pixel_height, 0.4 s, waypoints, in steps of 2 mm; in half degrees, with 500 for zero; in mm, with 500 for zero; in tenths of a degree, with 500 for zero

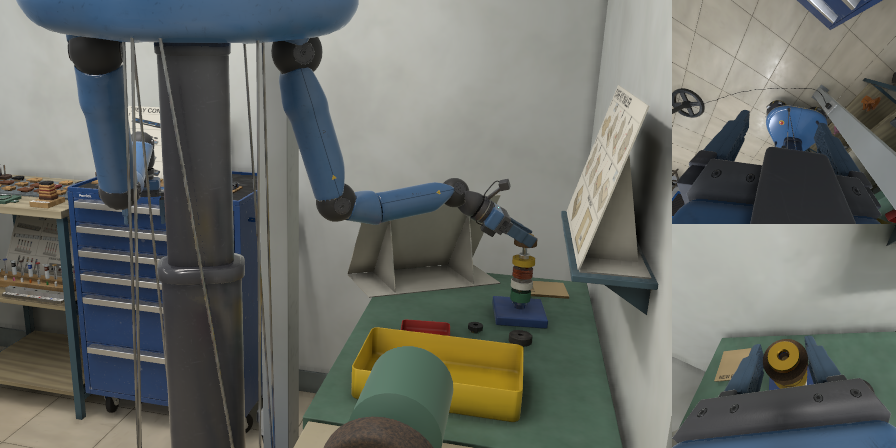R 502 526 1732, 87 50 -8, -9 0 -100, 57. L -555 569 1998, 0 100 0, 99 0 13, 94. Base. Camera 1568, 0 28 96, 100 -2 0

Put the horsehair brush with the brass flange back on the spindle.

R526245508500500500514 L144218499 B500500500
